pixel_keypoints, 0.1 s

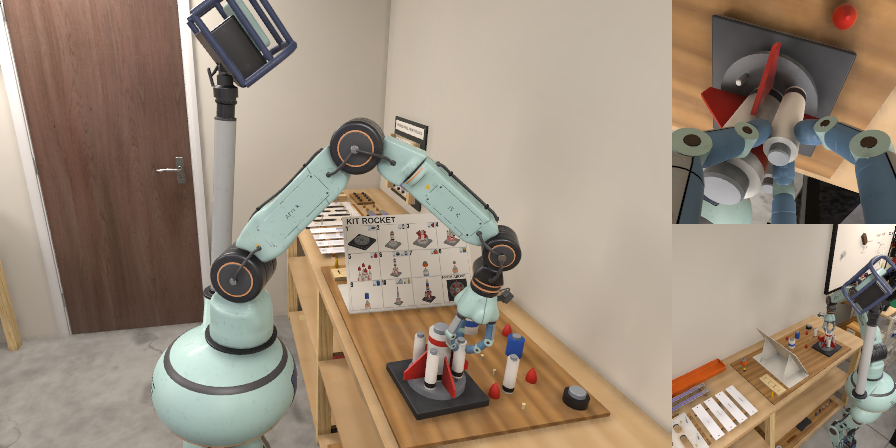R 281 269 995, -18 88 44, -3 44 -90, 20, tips 0 -19 145, 15 9 145, -16 9 145. Base. Camera 1595, 2 -94 -34

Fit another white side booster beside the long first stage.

R641617502622675496625686509t500512494i482492490m516489490 B500500500
